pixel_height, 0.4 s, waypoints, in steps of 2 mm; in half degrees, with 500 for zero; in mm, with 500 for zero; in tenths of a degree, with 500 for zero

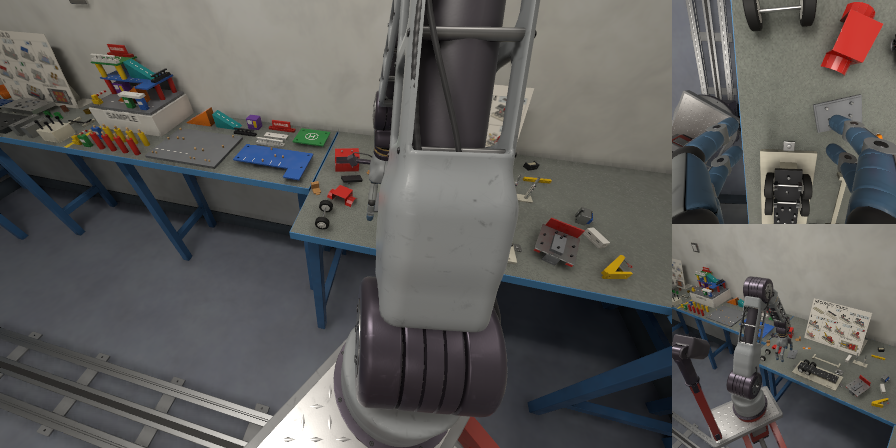R 117 503 550, 0 100 0, 18 0 98, 101, tips 18 -58 147, 18 58 147, -18 58 147, -18 -58 146. Base. Camera 1400, 0 73 68, 100 0 0

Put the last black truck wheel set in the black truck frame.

R322193451501494500499t500500500i500500500m500501500 B500500500
